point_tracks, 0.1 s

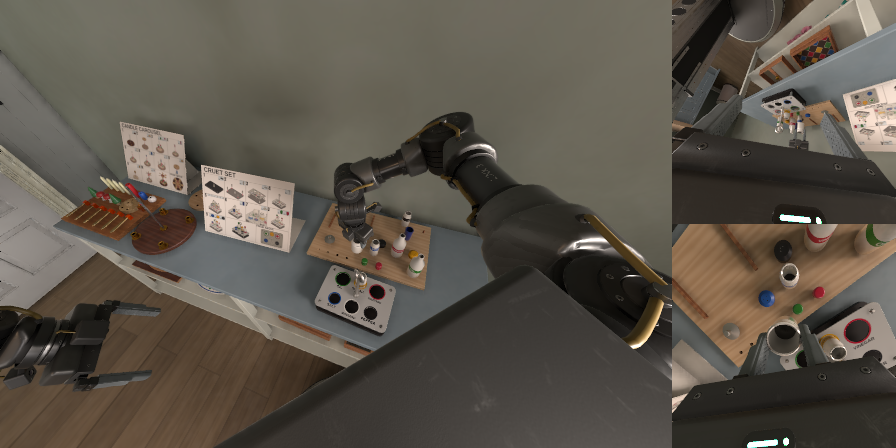R 76 58 801, 15 50 85, 71 54 -45, 42. L -375 233 450, 54 38 75, -33 -72 61, 110. Base. Camera 813, 0 -65 -76
0: (353.7, 222.1, 0.699)
1: (350.1, 234.3, 0.815)
2: (363.3, 244.5, 0.787)
10: (58.3, 340.4, 0.360)
11: (151.6, 308.9, 0.490)
12: (139.9, 377.4, 0.411)
base: (0.000, 0.000, 0.000)

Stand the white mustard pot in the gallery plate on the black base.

0: (340.9, 232.7, 0.671)
1: (341.1, 244.9, 0.785)
2: (351.3, 255.0, 0.758)
10: (58.1, 340.4, 0.360)
11: (151.6, 308.9, 0.489)
12: (139.7, 377.5, 0.410)
